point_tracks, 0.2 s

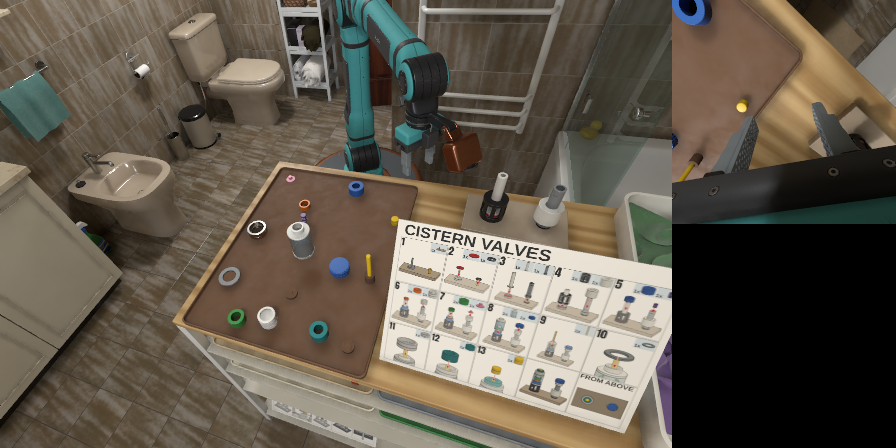R 203 -148 897, 12 66 74, 84 -46 28, 60. Base. Camera 737, -11 -66 -74
0: (419.5, 121.2, 0.808)
1: (404.1, 170.0, 0.886)
2: (429.3, 156.5, 0.908)
base: (0.000, 0.000, 0.000)

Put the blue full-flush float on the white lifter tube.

0: (392.8, 125.5, 0.846)
1: (379.4, 171.5, 0.925)
2: (405.2, 159.6, 0.945)
